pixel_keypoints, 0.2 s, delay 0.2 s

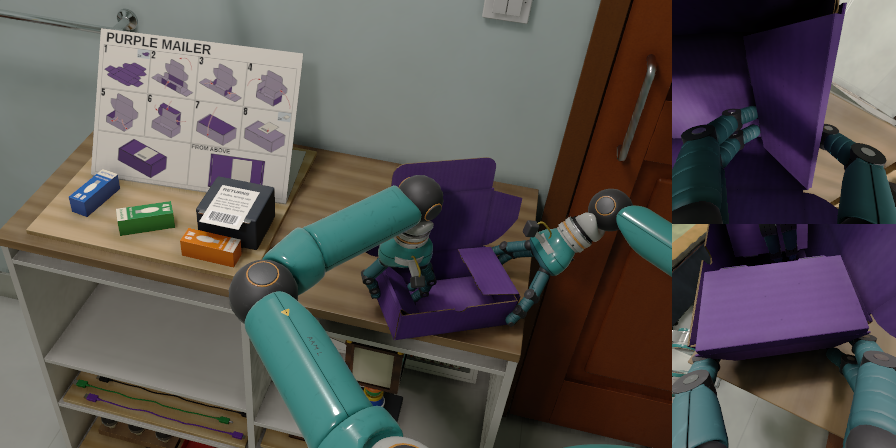R 293 114 1379, -73 59 34, -16 -64 75, 125, tips 0 -77 144, 12 75 146, -12 56 146. L 104 117 1350, -11 67 74, -98 4 -18, 51, tips 0 34 145, 12 -35 147, -12 -35 146. Base. Camera 995, 4 -76 -64

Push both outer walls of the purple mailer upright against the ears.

R721532504675623512656554498t500514505i500494502m500492500 L575520497545589497581584498t500499500i500499500m500500500 B500500500
